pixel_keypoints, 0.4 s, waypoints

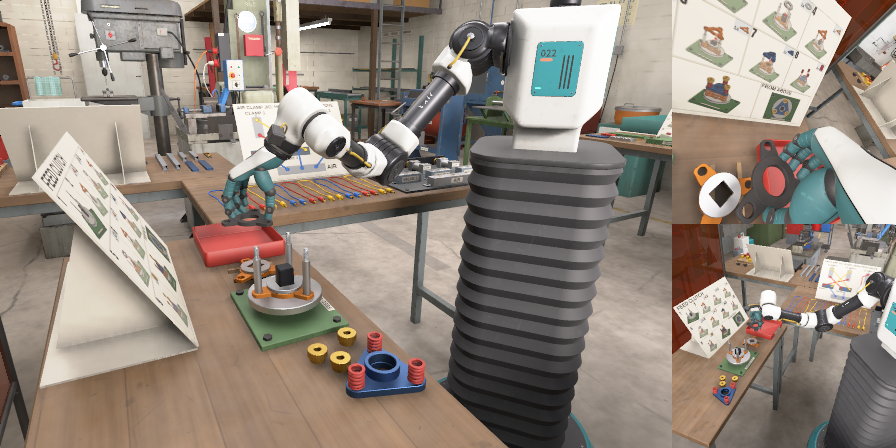R -167 -18 862, 0 95 32, -98 -6 17, 51, tips 15 14 125, 22 82 125, 4 77 125, -12 73 121, -27 75 110. Base. Camera 373, 1 -95 -33

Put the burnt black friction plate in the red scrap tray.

R401412603417495601393493597t502522496i499485498m500494499r500500500l500500500 B500500500
